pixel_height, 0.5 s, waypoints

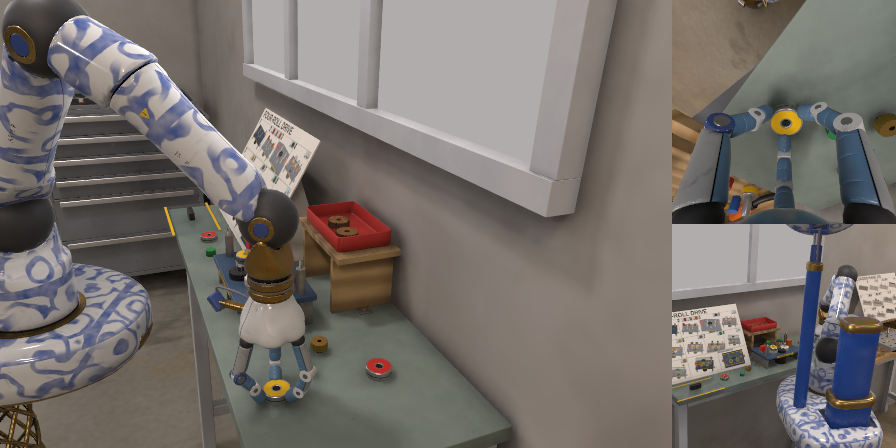R -75 484 597, 1 100 0, 82 -1 57, 33, tips 0 -23 146, 22 13 146, -22 13 147. Base. Camera 502, 1 37 93, 100 -2 0

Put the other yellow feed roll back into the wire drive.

R270341072500467500485t500509496i487492494m514492494 B500500500
